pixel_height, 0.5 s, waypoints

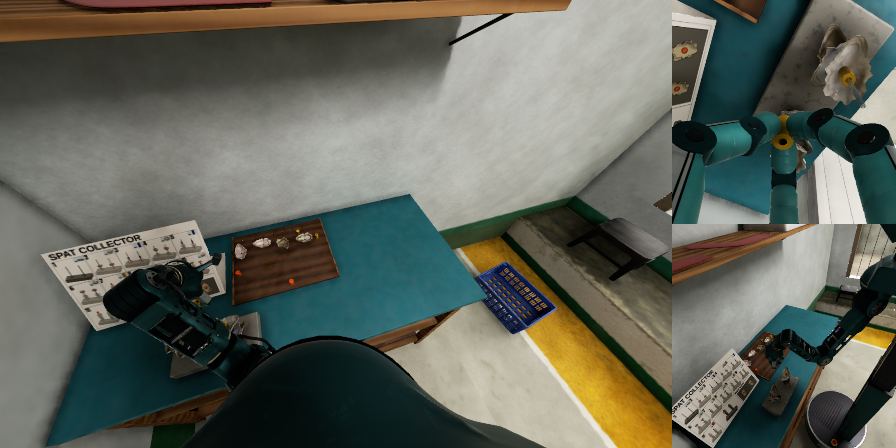R -365 588 225, -8 100 3, 25 5 -97, 7, tips 0 -12 151, 9 5 152, -11 7 152. Base. Camera 826, 0 77 64, 100 0 0

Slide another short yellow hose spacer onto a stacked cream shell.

R154329242497476498493t499513493i481492488m521488486 B500500500
